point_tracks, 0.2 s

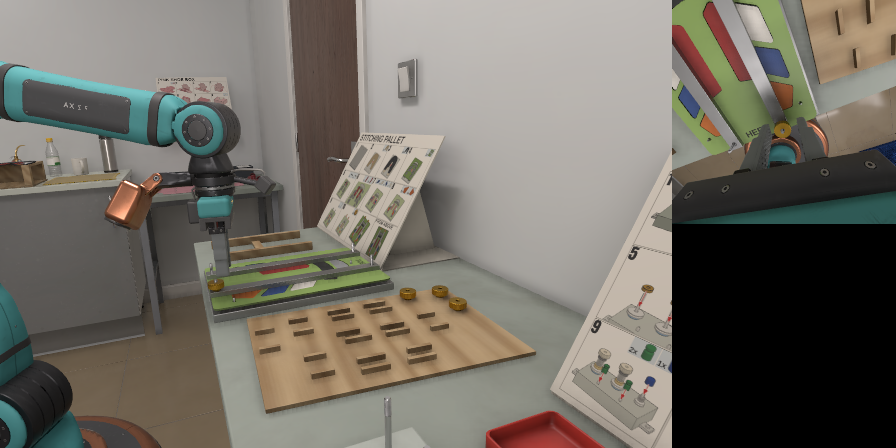R -190 68 741, 5 97 23, 18 22 -96, 36. Camera 310, -4 -97 -24
0: (214.7, 193.3, 0.713)
1: (223.6, 258.4, 0.768)
2: (221.3, 268.7, 0.714)

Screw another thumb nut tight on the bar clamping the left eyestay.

0: (251.9, 185.4, 0.701)
1: (254.9, 252.4, 0.754)
2: (262.0, 261.6, 0.704)
